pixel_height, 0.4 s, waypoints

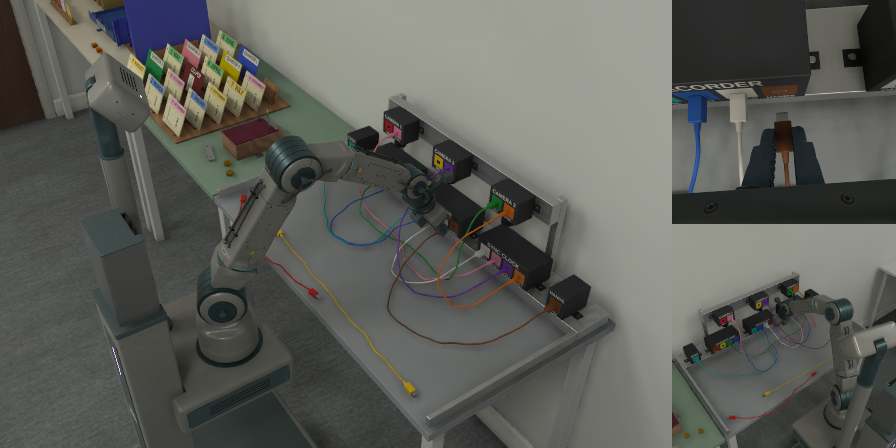R 249 1205 1516, 41 87 27, 56 -1 -83, 14. Base. Camera 1279, -1 62 79, 100 2 0

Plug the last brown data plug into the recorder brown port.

R440229068499500500486 B500500500
